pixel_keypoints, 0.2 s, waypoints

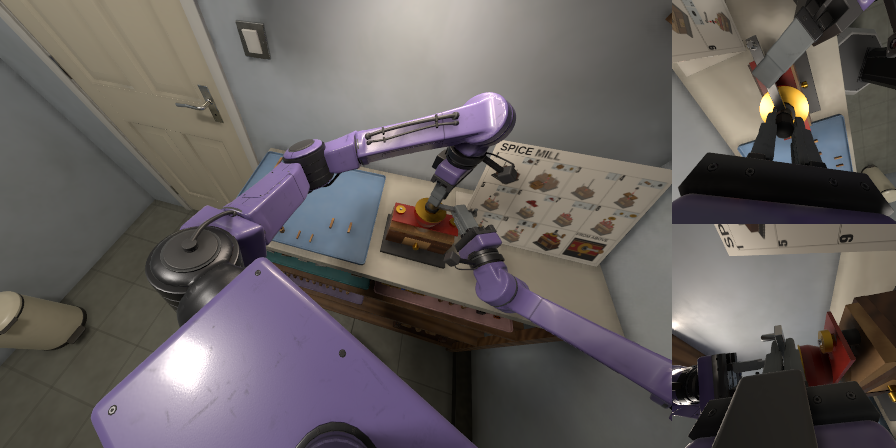R 324 -33 590, -14 -84 52, 0 53 85, 7. L 261 -69 570, 0 53 85, -74 57 -36, 24. Base. Head 40 58. Camera 661, 0 -53 -85

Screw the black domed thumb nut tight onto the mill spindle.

R643541500623476506620483494 L623405499597470491606448507 B500500500
